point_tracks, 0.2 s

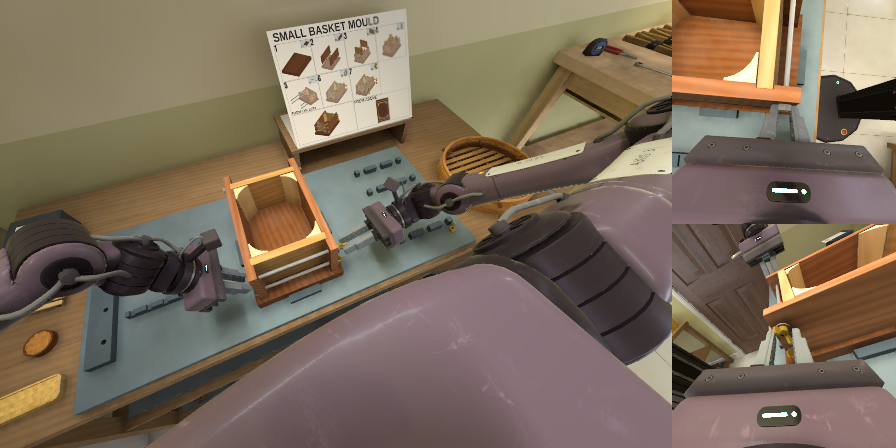R 24 46 585, -88 47 -1, -32 -58 75, 23. L -194 124 531, 46 31 83, 40 76 -51, 16. Base. Head -35 56. Camera 638, 0 -56 -83
0: (390.9, 218.3, 0.586)
1: (348.5, 248.9, 0.569)
2: (342.1, 237.0, 0.601)
10: (188.6, 273.9, 0.431)
11: (244.3, 290.0, 0.521)
12: (240.6, 274.8, 0.540)
base: (0.000, 0.000, 0.000)
head: (-0.608, 0.975)

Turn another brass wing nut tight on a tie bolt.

0: (391.2, 218.6, 0.585)
1: (346.6, 245.4, 0.565)
2: (344.0, 240.6, 0.604)
10: (188.7, 273.9, 0.431)
11: (243.5, 286.4, 0.526)
12: (241.4, 278.0, 0.536)
head: (-0.605, 0.975)
